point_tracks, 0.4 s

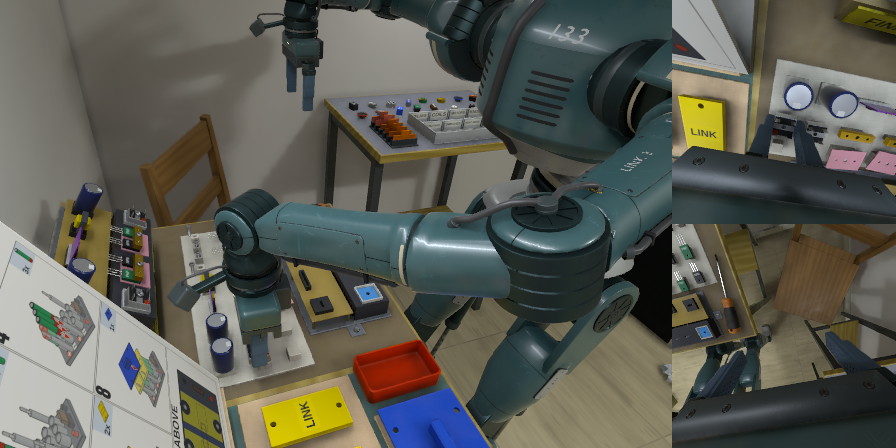R -79 -276 966, -6 83 56, -35 -54 76, 110. L -109 170 621, -6 83 56, -31 -55 78, 28. Base. Camera 534, 6 -83 -56
0: (299.3, 34.9, 0.899)
1: (307.4, 104.6, 0.916)
2: (290.1, 84.8, 1.015)
10: (252.2, 280.6, 0.554)
11: (253.0, 333.5, 0.639)
12: (259.1, 360.0, 0.602)
base: (0.000, 0.000, 0.000)

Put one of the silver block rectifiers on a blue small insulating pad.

0: (299.4, 34.9, 0.899)
1: (307.5, 104.6, 0.916)
2: (290.2, 84.8, 1.016)
10: (295.4, 241.3, 0.568)
11: (290.5, 298.9, 0.652)
12: (298.5, 321.2, 0.618)
